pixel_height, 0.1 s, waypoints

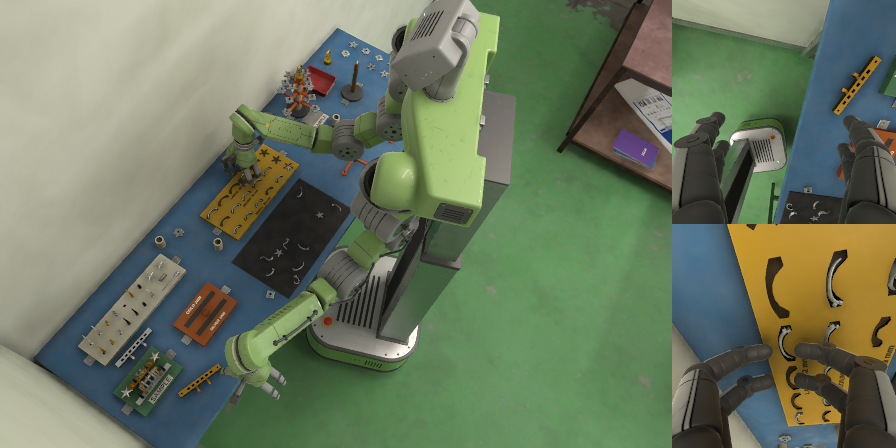R -186 1489 947, -12 98 -15, 77 0 -63, 21, tips 18 -18 131, 18 18 130, -18 18 131, -18 -19 131. L -90 1377 284, 0 100 0, -93 0 38, 126, tips 18 74 147, 18 -74 147, -18 -74 147, -18 74 147. Base. Camera 1505, 8 88 47, 100 -9 0

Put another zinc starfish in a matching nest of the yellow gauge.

R245177027500501500501t500499500i500501500m500501500r500499500 L252377129 B500500500
